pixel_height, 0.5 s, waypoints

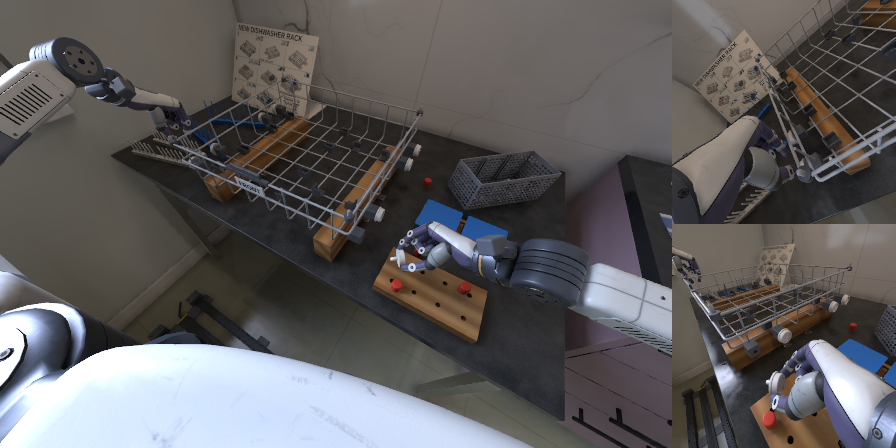R 143 422 245, -65 76 -1, -5 -3 100, 17, tips 15 24 124, 16 67 125, 6 45 63, -10 42 56, -22 42 51. L -411 344 561, 0 100 0, -49 0 -87, 5, tips 15 -32 125, 15 -61 126, 6 -44 74, -10 -40 66, -22 -39 60. Base. Camera 511, 0 79 62, 100 0 0

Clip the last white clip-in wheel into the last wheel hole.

R393249086458547524485t501515497i502486496m500500500r500500500l500500500 L181137167t500500500i501501500m500500499r500500500l500500500 B500500500
